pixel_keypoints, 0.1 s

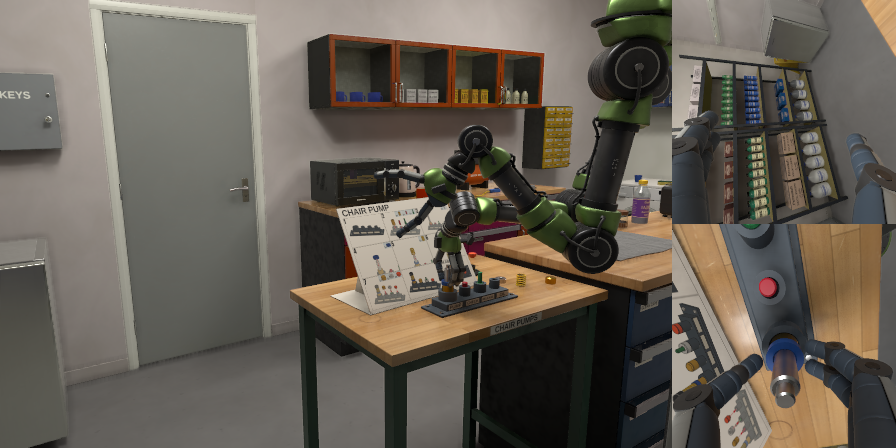R 335 165 1457, 2 98 19, 38 17 -91, 43, tips 0 -31 145, 12 29 146, -12 29 146. L 132 -48 1150, -91 32 26, 36 93 11, 126, tips 0 75 145, 12 -74 147, -12 -74 147. Base. Camera 537, -2 -98 -19

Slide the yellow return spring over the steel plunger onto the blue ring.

R611522500603575503617586497t500498500i500502500m500503500 L603443500 B500500500
